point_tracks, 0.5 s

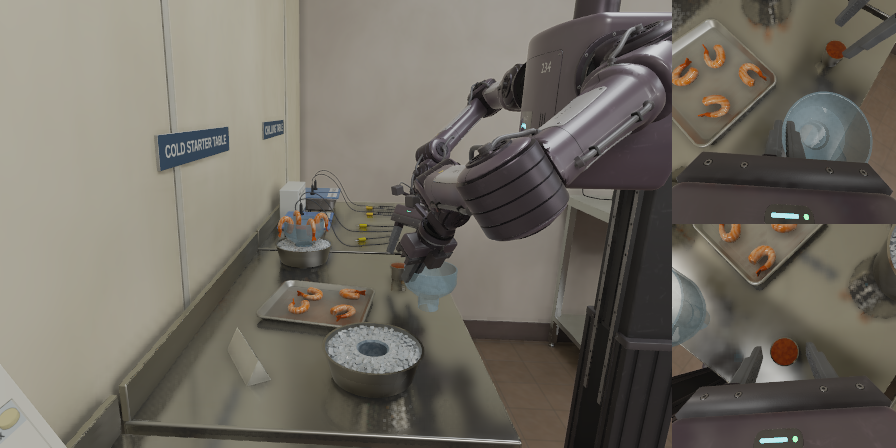R 171 74 1170, -36 93 -3, -60 -21 77, 62. L 161 112 962, -25 70 67, 89 -10 44, 5. Base. Camera 435, 2 -97 -25
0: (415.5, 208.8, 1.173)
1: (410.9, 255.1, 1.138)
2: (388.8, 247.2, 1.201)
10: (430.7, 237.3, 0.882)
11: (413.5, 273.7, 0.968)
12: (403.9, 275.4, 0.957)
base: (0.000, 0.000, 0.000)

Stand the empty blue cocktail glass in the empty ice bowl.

0: (415.7, 208.7, 1.170)
1: (410.2, 255.2, 1.137)
2: (389.1, 247.0, 1.202)
10: (431.1, 225.9, 0.874)
11: (412.9, 263.7, 0.959)
12: (405.2, 265.1, 0.950)
